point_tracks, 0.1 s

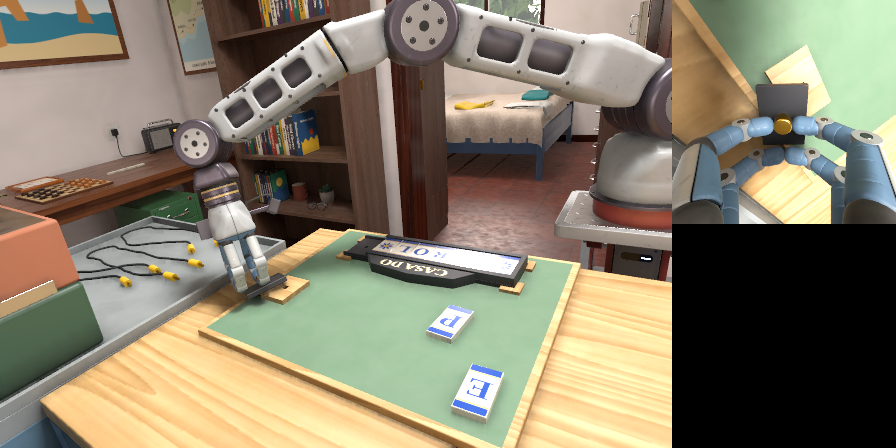R -143 109 723, 28 95 13, 36 2 -93, 17, tips 18 -17 131, 18 16 131, -18 7 131, -18 -7 131. Base. Camera 369, -12 -93 -36
0: (228.8, 219.8, 0.707)
1: (249.2, 285.0, 0.740)
2: (253.0, 288.5, 0.706)
3: (0.018, -0.017, 0.131)
4: (0.018, 0.016, 0.131)
5: (-0.018, 0.007, 0.131)
6: (-0.018, -0.007, 0.131)
base: (0.000, 0.000, 0.000)

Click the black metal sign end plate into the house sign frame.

0: (228.8, 219.7, 0.707)
1: (249.4, 285.1, 0.738)
2: (252.7, 288.2, 0.707)
3: (0.018, -0.014, 0.130)
4: (0.018, 0.015, 0.130)
5: (-0.018, 0.005, 0.130)
6: (-0.018, -0.005, 0.130)
